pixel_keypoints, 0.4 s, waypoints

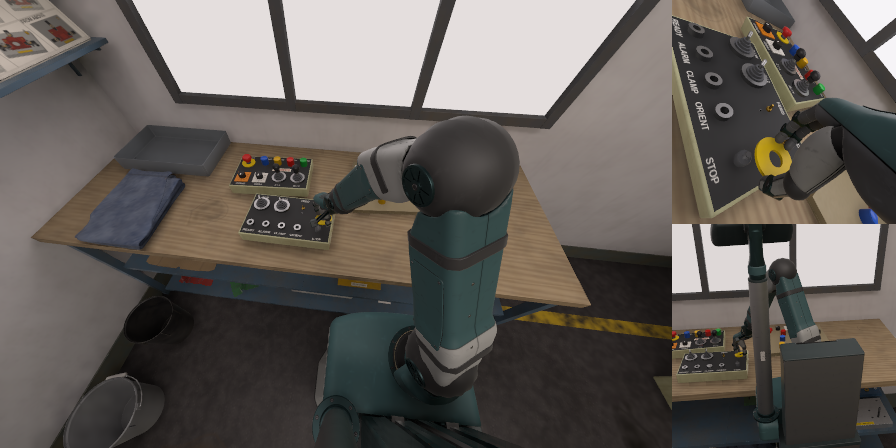R -44 -24 788, 0 56 83, -44 -74 51, 46, tips 15 15 124, 24 75 125, 6 76 126. Base. Camera 747, 0 -57 -82

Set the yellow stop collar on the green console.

R478464508484506511478489501t502514499i500495499m500490497 B500500500
